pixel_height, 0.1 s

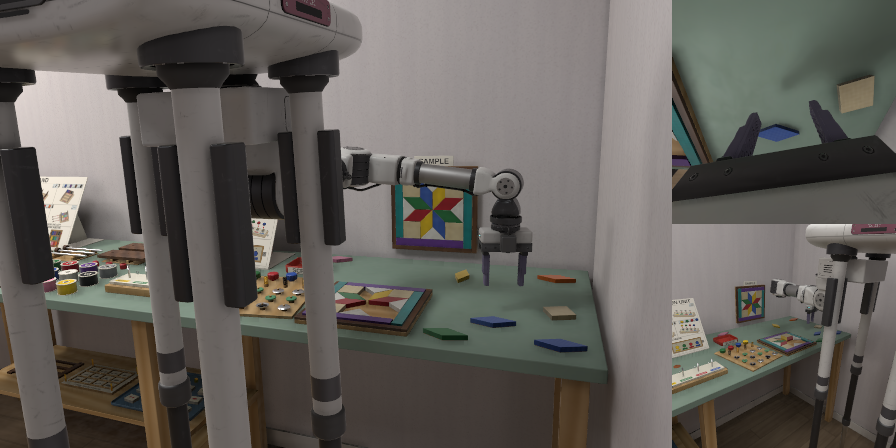R 371 401 1175, -2 100 -1, 99 2 -11, 66. Base. Camera 479, -1 21 98, 100 4 0

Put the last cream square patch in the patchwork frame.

R527281076500494499500
